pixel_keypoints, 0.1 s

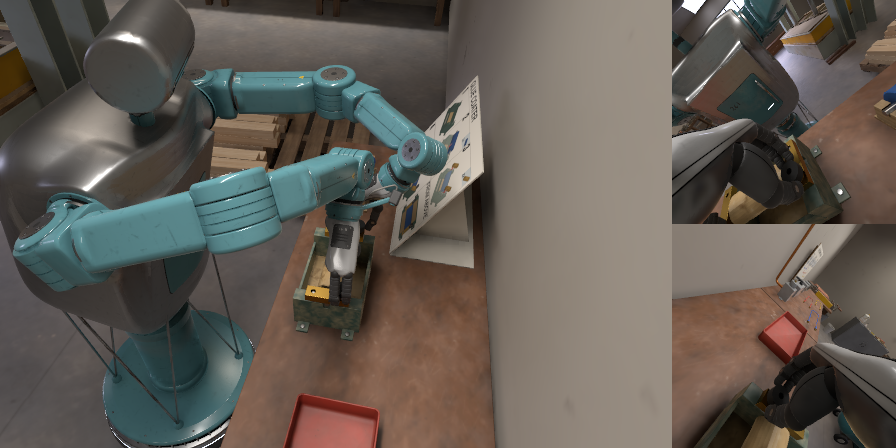R 14 119 831, -2 73 68, -20 67 -72, 28, tips 15 25 125, 24 67 126, 6 68 126. L 46 1 956, -3 73 68, 100 8 -4, 28, tips 16 -25 124, 24 -68 125, 6 -68 126. Base. Camera 767, 2 -73 -68

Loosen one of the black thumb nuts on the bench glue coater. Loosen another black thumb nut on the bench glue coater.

R509527500509582497504608503t500500499i500494500m500494500 L524432501530500501511499500t500491498i499503499m500503498
